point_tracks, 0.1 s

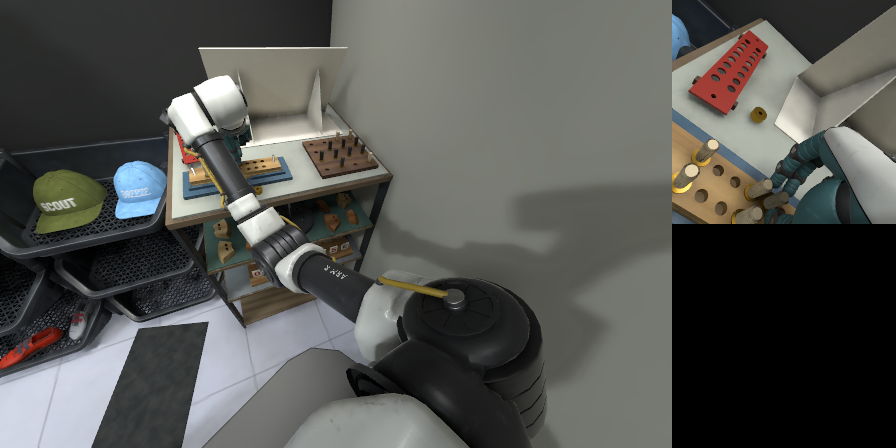R -275 -187 630, -6 59 81, -39 -76 53, 17, tips 15 31 124, 24 63 125, 6 64 125, -10 40 60, -22 40 55. Base. Head -46 45. Camera 456, 9 -64 -76
0: (221.1, 113.4, 0.533)
1: (237.1, 159.8, 0.620)
2: (235.0, 151.7, 0.640)
3: (0.015, 0.031, 0.124)
4: (0.024, 0.063, 0.125)
5: (0.006, 0.064, 0.125)
6: (-0.010, 0.040, 0.060)
7: (-0.022, 0.040, 0.055)
base: (0.000, 0.000, 0.000)
head: (-0.800, 0.779)

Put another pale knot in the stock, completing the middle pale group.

0: (220.0, 108.5, 0.525)
1: (236.4, 156.2, 0.612)
2: (234.2, 148.1, 0.632)
5: (0.006, 0.063, 0.125)
6: (-0.010, 0.041, 0.064)
7: (-0.022, 0.040, 0.057)
